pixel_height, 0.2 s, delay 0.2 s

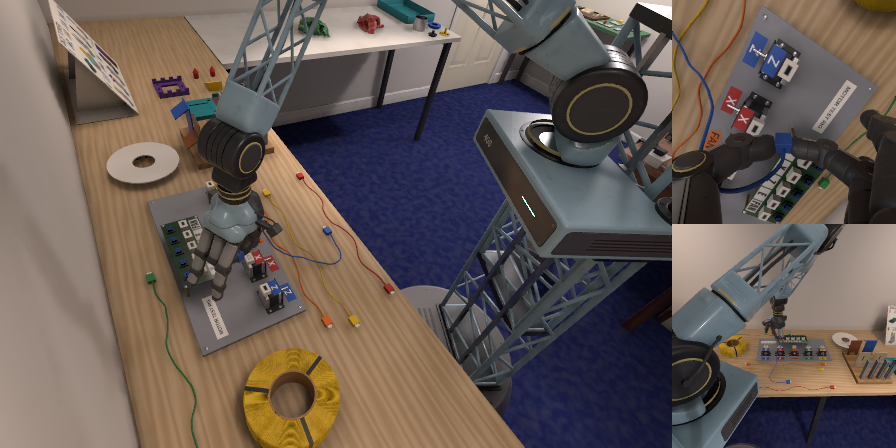R -133 647 499, -2 100 -4, -52 -4 -85, 13, tips 0 -20 158, 30 94 176, 0 16 159, -30 102 174. Base. Camera 762, 9 72 69, 99 -12 0

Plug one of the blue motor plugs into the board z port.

R213242115501439504487t500505497i500500500m500492497r500505497 B500500500
